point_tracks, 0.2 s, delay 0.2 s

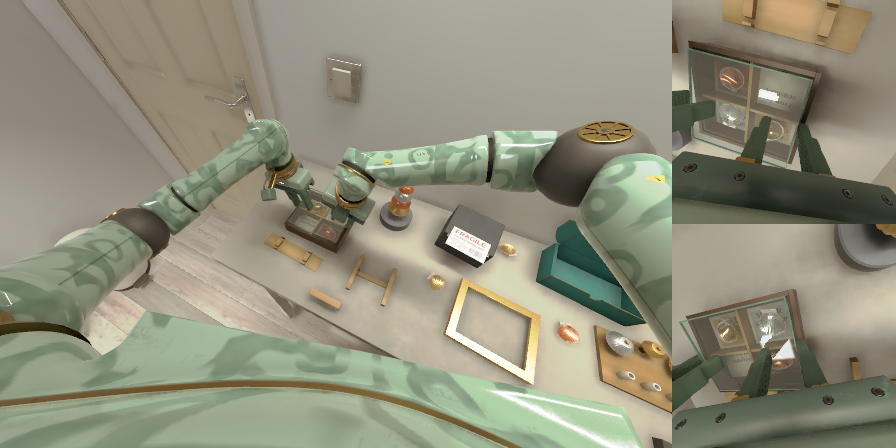R 15 -12 595, -12 39 91, 87 48 -9, 33. L -93 -57 627, 23 56 80, -85 -28 44, 34. Base. Camera 553, 0 -55 -84
0: (348.7, 196.0, 0.486)
1: (332.1, 213.7, 0.598)
2: (349.5, 223.2, 0.593)
10: (284.3, 170.7, 0.531)
11: (294.4, 200.3, 0.639)
12: (309.7, 204.9, 0.615)
base: (0.000, 0.000, 0.000)

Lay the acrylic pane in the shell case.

0: (347.5, 197.5, 0.487)
1: (331.5, 214.1, 0.600)
2: (348.1, 223.2, 0.596)
10: (285.0, 172.9, 0.534)
11: (296.3, 202.0, 0.641)
12: (310.9, 206.3, 0.617)
